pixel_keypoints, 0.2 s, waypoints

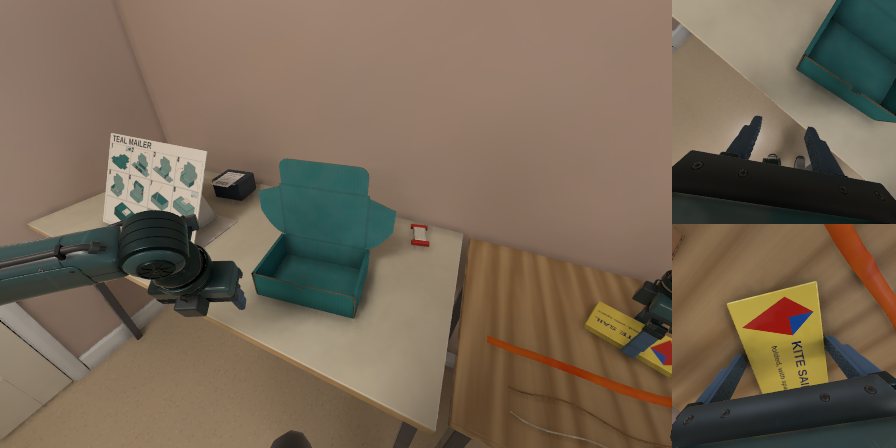R 631 230 554, 0 82 58, -79 35 -50, 110. L -204 140 469, -1 56 83, 100 -3 3, 60. Base. Camera 526, 0 -82 -58

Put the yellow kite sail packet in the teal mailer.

R841606500804640493792685508 L355576500408615500362617500 B500500500
